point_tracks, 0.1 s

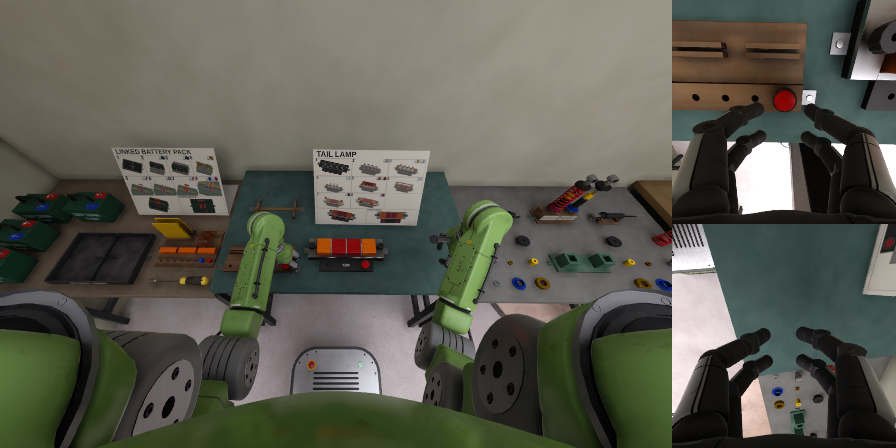R 363 99 760, 7 42 90, 5 -91 42, 28, tips 18 -22 146, 18 21 146, -18 22 147, -18 -22 146. L -182 148 810, 0 55 83, 100 1 -1, 44, tips 19 30 147, 18 -30 147, -18 -29 147, -18 29 146. Base. Head 0 57. Camera 816, 0 -54 -84
0: (461.2, 240.0, 0.652)
1: (446.7, 260.1, 0.750)
2: (444.5, 246.2, 0.770)
3: (0.018, -0.022, 0.146)
4: (0.018, 0.021, 0.146)
5: (-0.018, 0.022, 0.147)
6: (-0.018, -0.022, 0.146)
10: (275.7, 249.9, 0.710)
11: (292.0, 265.5, 0.810)
12: (273.8, 265.3, 0.811)
13: (0.019, 0.030, 0.147)
14: (0.018, -0.030, 0.147)
15: (-0.018, -0.029, 0.147)
16: (-0.018, 0.029, 0.146)
base: (0.000, 0.000, 0.000)
head: (-0.001, 0.993)

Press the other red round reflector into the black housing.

0: (461.2, 240.0, 0.652)
1: (446.7, 260.1, 0.750)
2: (444.5, 246.1, 0.770)
4: (0.018, 0.022, 0.146)
5: (-0.018, 0.021, 0.146)
10: (277.1, 252.6, 0.727)
11: (293.0, 267.6, 0.827)
12: (275.1, 267.5, 0.827)
13: (0.019, 0.030, 0.146)
14: (0.018, -0.031, 0.146)
head: (0.000, 0.991)
